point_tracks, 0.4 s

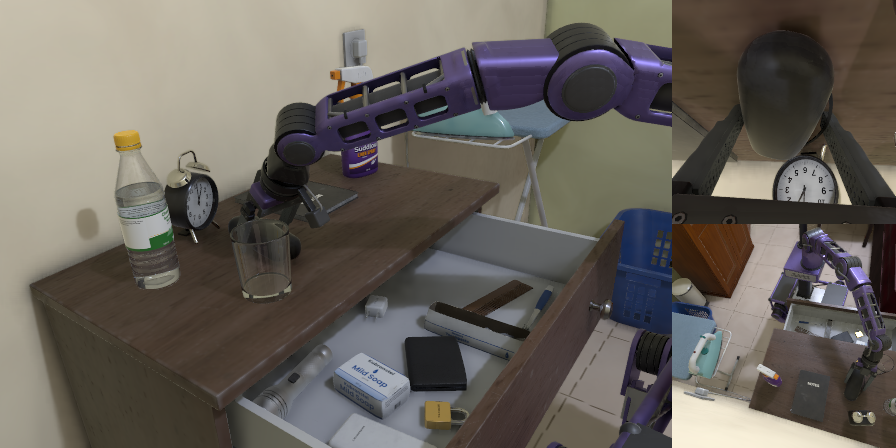R -127 23 918, -32 59 74, -75 32 -58, 75. Camera 1271, -6 -91 -41
0: (276.9, 191.4, 0.829)
1: (282.1, 227.3, 0.946)
2: (235.1, 246.4, 0.891)

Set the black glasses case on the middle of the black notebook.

0: (272.7, 155.6, 0.806)
1: (276.9, 197.5, 0.921)
2: (231.8, 213.9, 0.870)
